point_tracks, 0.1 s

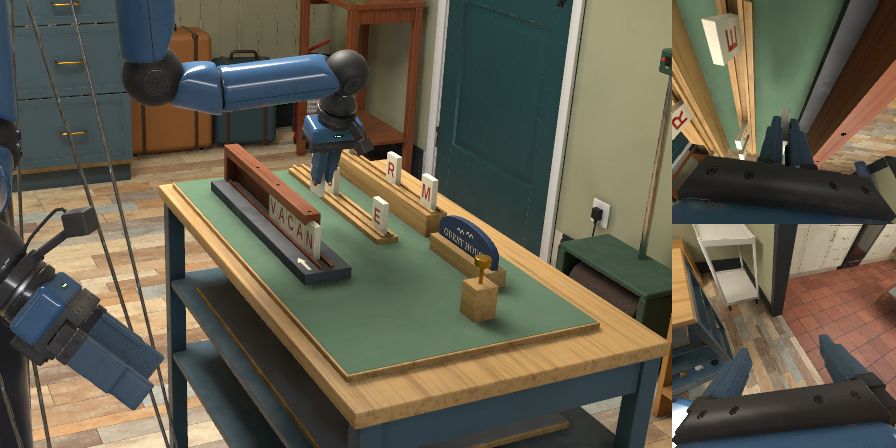R -185 143 942, 78 61 13, 8 11 -99, 94. L -25 -91 1807, -19 72 66, -91 13 -40, 11. Base. Camera 720, 4 -92 -38
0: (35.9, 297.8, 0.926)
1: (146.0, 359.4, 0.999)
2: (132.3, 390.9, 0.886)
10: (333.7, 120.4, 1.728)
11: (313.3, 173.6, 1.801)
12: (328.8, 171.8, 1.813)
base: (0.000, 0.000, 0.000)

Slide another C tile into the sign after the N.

0: (36.1, 297.8, 0.926)
1: (146.2, 359.4, 0.999)
2: (132.5, 390.8, 0.886)
10: (343.4, 127.9, 1.681)
11: (324.8, 182.2, 1.756)
12: (335.1, 180.9, 1.764)
